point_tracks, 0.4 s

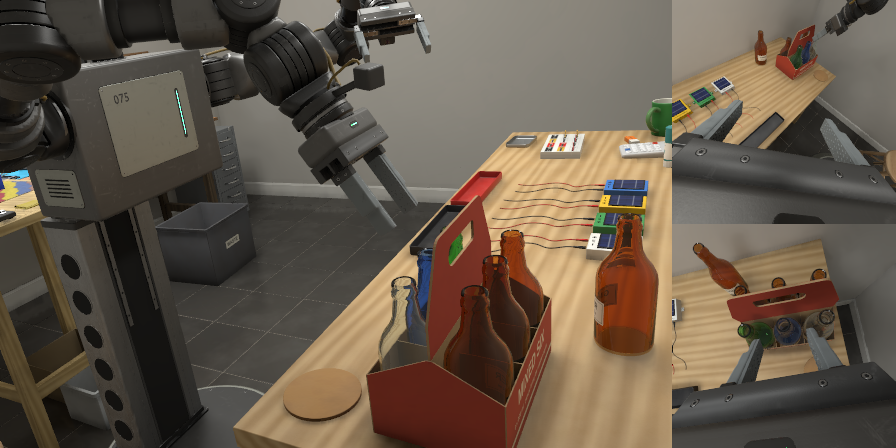R 67 -14 644, 60 80 3, -45 37 -81, 61. L 118 -338 1098, 17 80 -58, -98 17 -5, 110. Camera 446, -13 -93 -35
0: (331.3, 125.8, 0.640)
1: (406.0, 198.9, 0.677)
2: (380.0, 223.7, 0.611)
10: (382.4, 13.5, 1.167)
11: (363.0, 54.9, 1.095)
12: (428.2, 44.3, 1.101)

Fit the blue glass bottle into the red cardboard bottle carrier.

0: (307.9, 93.7, 0.638)
1: (384.6, 168.5, 0.677)
2: (354.5, 191.4, 0.607)
10: (382.5, 13.5, 1.167)
11: (363.1, 54.9, 1.095)
12: (428.4, 44.3, 1.101)
